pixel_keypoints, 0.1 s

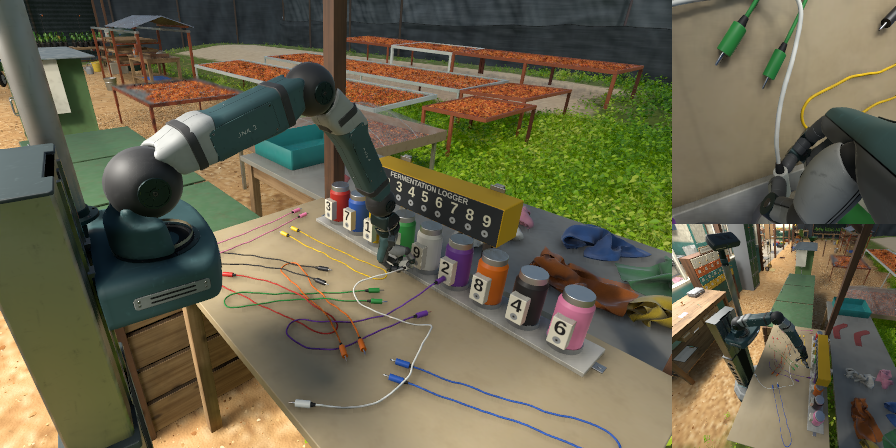R 204 123 1145, 78 56 28, -57 47 67, 0, tips 20 34 107, 18 58 108, 6 40 64. Base. Camera 1540, 0 -89 -46

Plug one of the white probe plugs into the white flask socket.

R540528502576560499569566504t500520487i505480485m500500500 B500500500
